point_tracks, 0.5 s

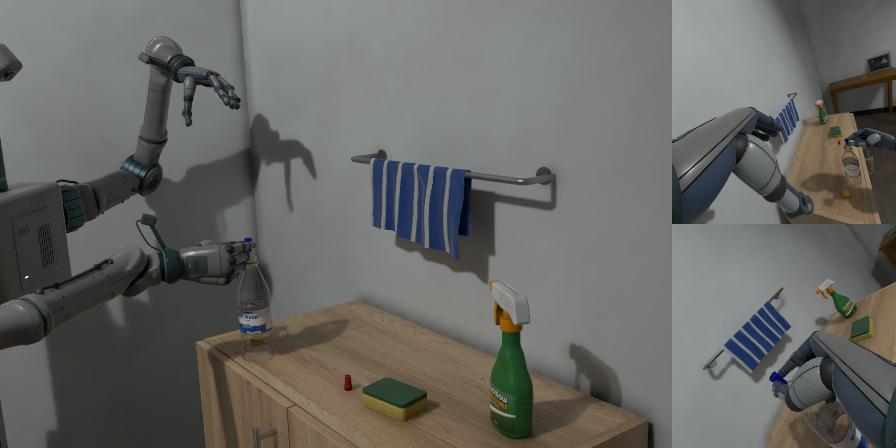R -176 42 1411, 54 -18 82, 84 7 -54, 0, tips 15 39 121, 16 61 122, 7 33 75, -8 30 68, -17 30 60. L -284 -251 1638, 20 95 -24, -86 29 42, 93, tips 15 10 122, 21 -103 119, 4 -105 123, -13 -106 119, -28 -102 98. Camera 561, -5 -98 -21
0: (200.0, 258.4, 1.312)
1: (239.3, 244.3, 1.416)
2: (247.3, 245.2, 1.405)
3: (0.015, 0.039, 0.121)
4: (0.016, 0.061, 0.122)
5: (0.007, 0.033, 0.075)
6: (-0.008, 0.030, 0.068)
7: (-0.017, 0.030, 0.060)
10: (199.3, 62.2, 1.667)
11: (188.0, 119.2, 1.662)
12: (228.0, 101.4, 1.615)
13: (0.015, 0.010, 0.122)
14: (0.021, -0.103, 0.119)
15: (0.004, -0.105, 0.123)
16: (-0.013, -0.106, 0.119)
17: (-0.028, -0.102, 0.098)

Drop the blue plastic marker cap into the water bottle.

0: (201.3, 263.7, 1.315)
1: (240.4, 249.3, 1.419)
2: (248.5, 250.2, 1.408)
3: (0.016, 0.045, 0.119)
4: (0.017, 0.055, 0.121)
6: (-0.009, 0.030, 0.066)
7: (-0.016, 0.031, 0.061)
10: (199.4, 62.3, 1.667)
11: (188.0, 119.3, 1.662)
12: (228.1, 101.5, 1.615)
